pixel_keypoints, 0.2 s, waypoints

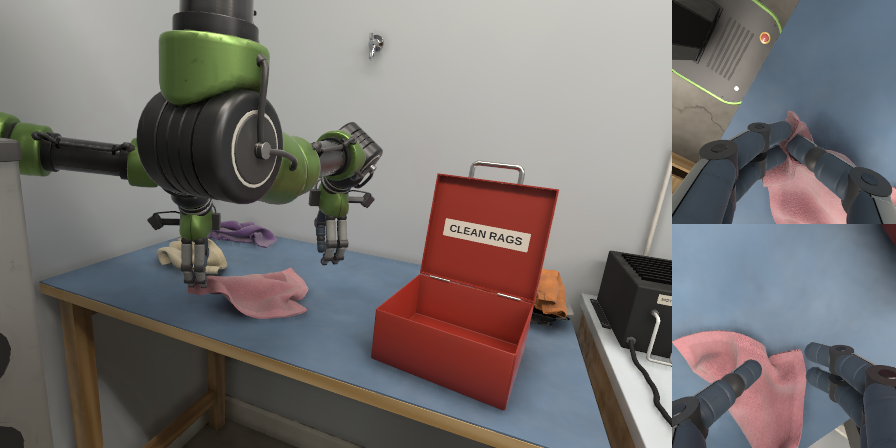R -20 57 831, -12 92 36, 35 38 -86, 36, tips 0 -27 145, 12 25 146, -12 26 147. L -267 106 787, -7 97 25, -7 -25 96, 0, tips 0 11 145, 12 -2 147, -12 -4 147. Base. Camera 397, 7 -97 -25

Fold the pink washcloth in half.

R491464503481538499488554506t500504499i500497499m500496499 L361491500364576503361584496t500475486i500520489m500520489 B500501500
